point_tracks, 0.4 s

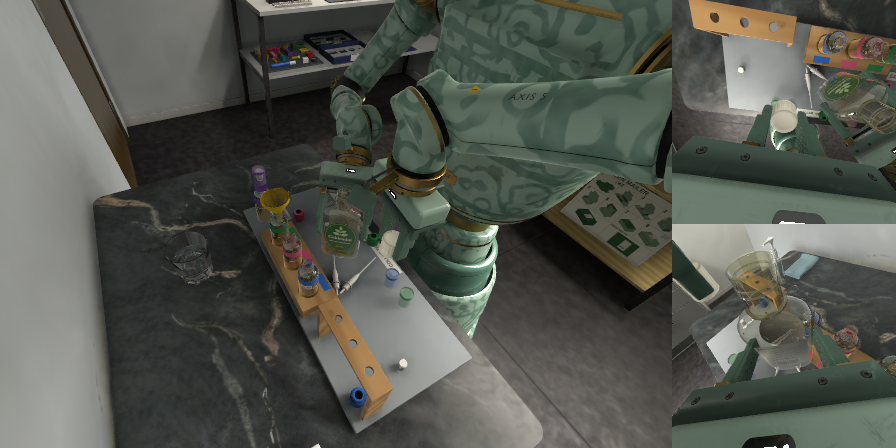R 11 11 610, -16 97 -19, -99 -15 7, 71. L 87 27 506, -6 67 74, -40 -69 60, 33. Base. Camera 607, 6 -67 -74
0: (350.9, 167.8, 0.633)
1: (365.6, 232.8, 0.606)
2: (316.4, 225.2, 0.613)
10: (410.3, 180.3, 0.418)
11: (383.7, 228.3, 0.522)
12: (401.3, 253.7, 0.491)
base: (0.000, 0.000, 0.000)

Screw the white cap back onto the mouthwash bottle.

0: (351.0, 167.6, 0.632)
1: (363.1, 232.3, 0.606)
2: (318.9, 225.4, 0.612)
10: (373.5, 103.7, 0.402)
11: (352.2, 171.9, 0.501)
12: (371.9, 188.1, 0.479)
